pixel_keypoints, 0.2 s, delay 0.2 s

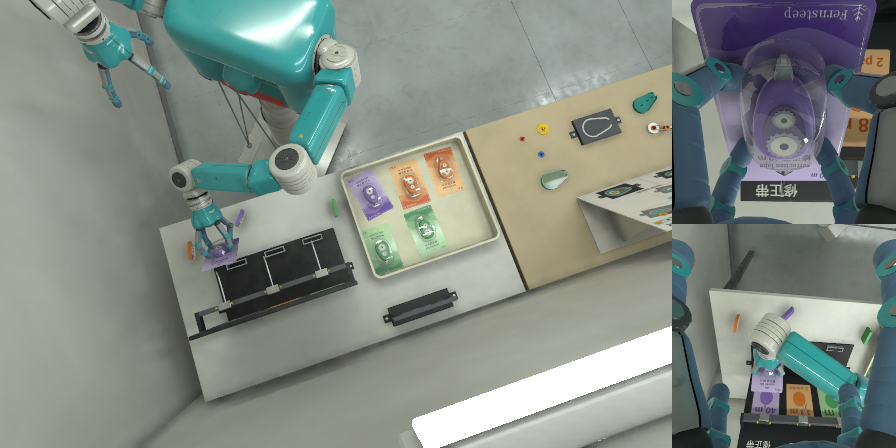R -409 -308 757, -1 15 99, 93 37 -5, 126, tips 0 -73 123, 72 0 123, 0 72 123, -72 0 123. L -323 64 1042, 26 88 39, 55 -46 69, 61, tips 0 37 123, 38 0 123, 0 -37 123, -38 0 123. Base. Camera 1201, 0 -15 -99

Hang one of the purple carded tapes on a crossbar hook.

R261213500 L363477468389529460370547468t500491498i486500497m500513497r513500497 B500500500
